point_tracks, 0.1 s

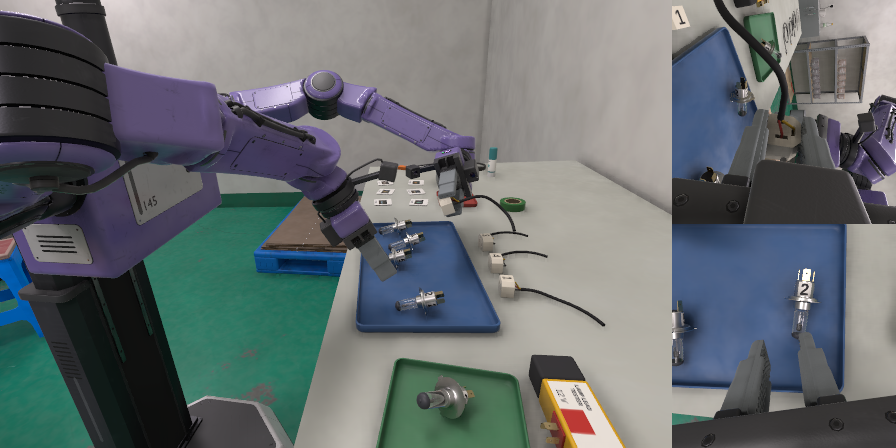R 75 67 612, 55 77 32, 10 32 -94, 28. L 206 -41 685, -29 58 -76, -43 -79 -44, 29. Camera 382, -7 -92 -38
0: (341.3, 205.9, 0.573)
1: (378.7, 258.4, 0.635)
2: (385.2, 271.2, 0.589)
10: (453.1, 168.9, 0.776)
11: (445.3, 188.9, 0.674)
12: (453.4, 211.3, 0.695)

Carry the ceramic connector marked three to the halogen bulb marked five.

0: (332.7, 197.2, 0.630)
1: (374.2, 242.5, 0.688)
2: (376.8, 254.7, 0.643)
10: (453.1, 168.9, 0.776)
11: (447.6, 195.3, 0.680)
12: (451.1, 205.0, 0.689)
